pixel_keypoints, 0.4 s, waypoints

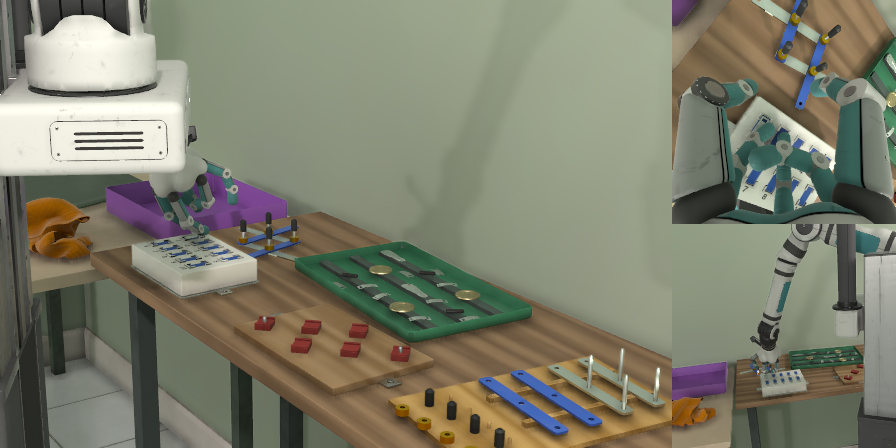R -226 -8 1944, 39 74 54, 37 41 -83, 51, tips 0 -60 147, 56 -18 146, -12 -17 93, -12 17 147, -19 -6 147. Camera 634, 1 -96 -29

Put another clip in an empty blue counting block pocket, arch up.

R407432470438499469448526464i501500501m500500500r499502499l498499499
